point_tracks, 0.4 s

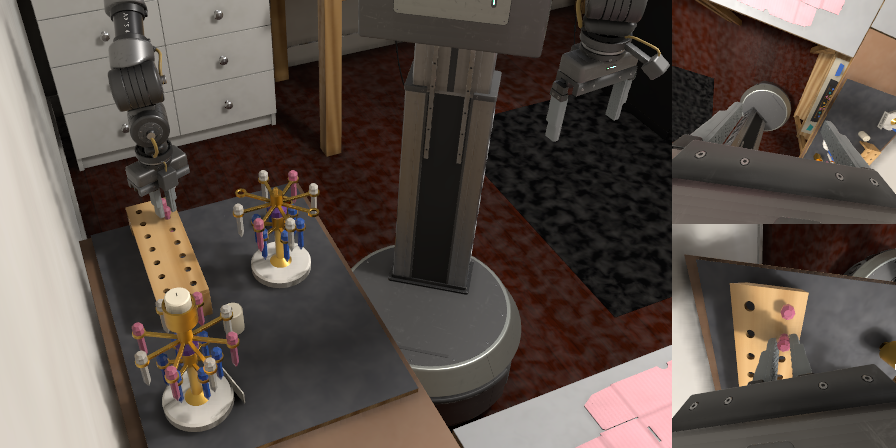R -344 -33 1540, 0 74 67, 74 -45 50, 17. L 382 -159 1178, 0 74 67, -88 32 -34, 110. Base. Camera 1116, 0 -74 -67
0: (154.9, 159.3, 1.459)
1: (156.6, 210.9, 1.530)
2: (172.1, 202.8, 1.549)
10: (600.9, 50.4, 1.098)
11: (549.7, 131.4, 1.156)
12: (614.9, 108.7, 1.201)
base: (0.000, 0.000, 0.000)

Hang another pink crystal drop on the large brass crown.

0: (149.6, 118.8, 1.396)
1: (153.3, 173.8, 1.469)
2: (166.1, 167.5, 1.483)
10: (601.2, 50.2, 1.098)
11: (550.0, 131.2, 1.156)
12: (615.1, 108.5, 1.201)
